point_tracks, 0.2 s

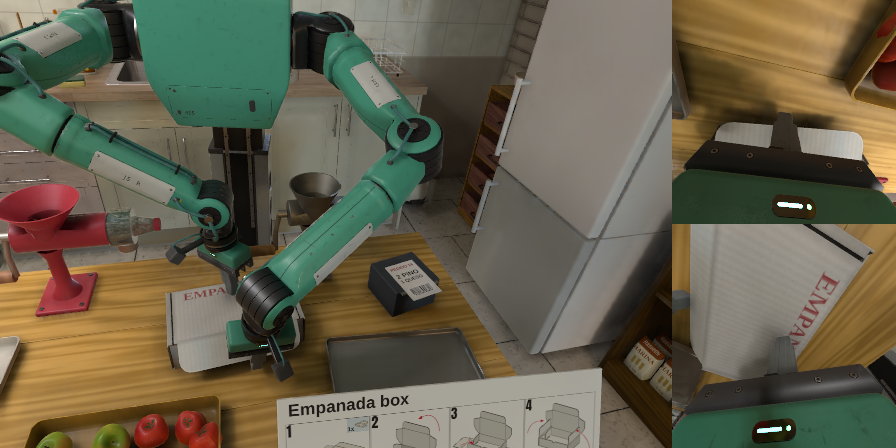R -217 133 901, 3 81 59, -81 -32 49, 0. L -148 256 803, -20 69 70, -94 6 -33, 0. Base. Camera 717, 7 -82 -57
0: (220.5, 241.7, 0.831)
1: (234.6, 288.7, 0.896)
2: (228.0, 284.9, 0.906)
10: (260.8, 327.2, 0.719)
11: (250.2, 361.5, 0.800)
12: (261.0, 359.7, 0.807)
base: (0.000, 0.000, 0.000)

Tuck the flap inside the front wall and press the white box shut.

0: (220.2, 245.3, 0.837)
1: (234.2, 291.3, 0.903)
2: (227.6, 287.4, 0.913)
10: (261.0, 328.3, 0.720)
11: (249.4, 362.9, 0.799)
12: (262.3, 360.8, 0.807)
